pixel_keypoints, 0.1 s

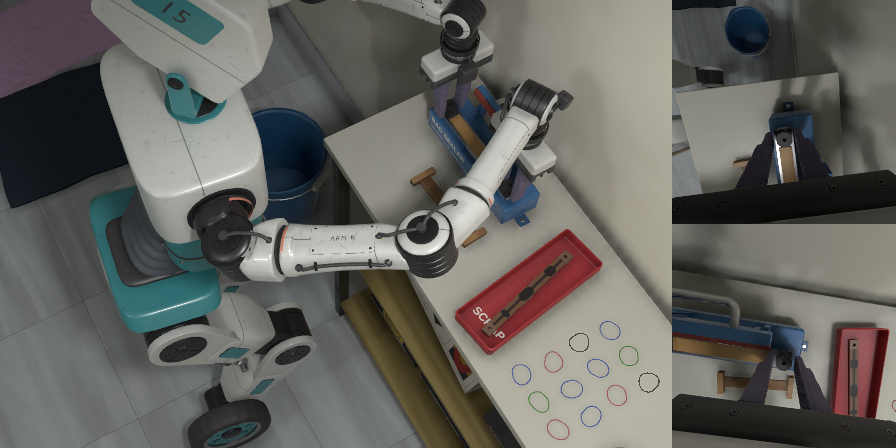R 320 -71 1788, 1 48 88, 49 76 -42, 35. L 220 -230 1877, 1 48 88, 86 -45 23, 35. Base. Camera 1620, -1 -48 -88

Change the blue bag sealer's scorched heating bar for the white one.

R682388500658432497685450503 L618263500619306503605336497 B500500500
